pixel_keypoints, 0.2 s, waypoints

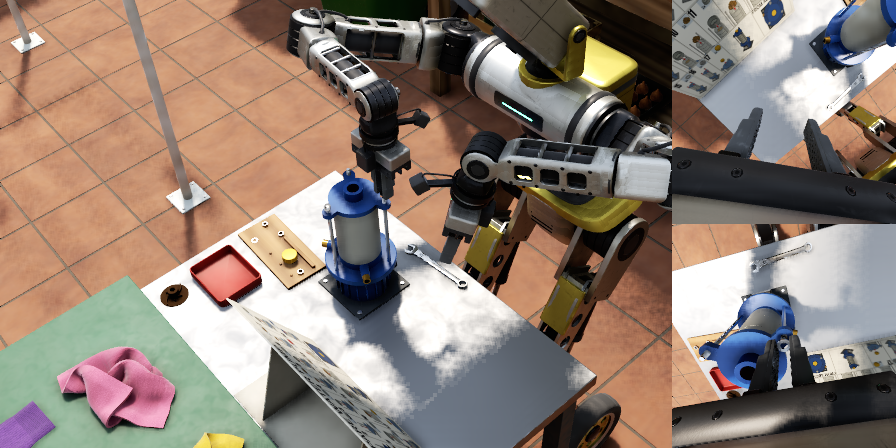R 89 -65 1648, 10 69 71, 62 52 -59, 14. L 191 32 1483, -15 64 75, 26 -71 65, 50. Base. Camera 1438, -10 -69 -71

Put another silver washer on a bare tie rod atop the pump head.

R542380505541447504551458506 L631457500 B500500500
